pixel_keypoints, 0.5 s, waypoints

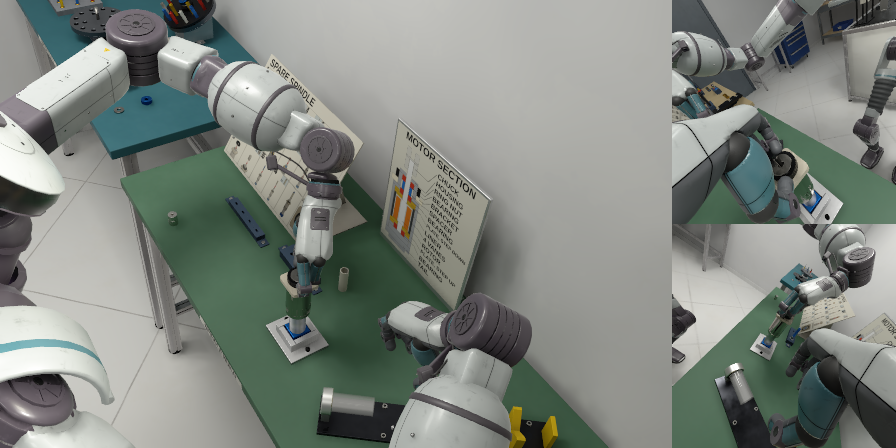R 115 233 1092, -7 71 70, -50 -64 59, 41, tips 22 15 146, 22 100 148, 9 54 93. L -67 105 1245, -20 73 65, -12 -68 72, 24, tips 25 -28 133, 25 -88 135, 9 -56 78. Base. Camera 1143, 7 -71 -70

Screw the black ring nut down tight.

R578642499t500500500i500500500m500500500 L474512502461567501467595499t500502500i500498500m500500500 B500500500
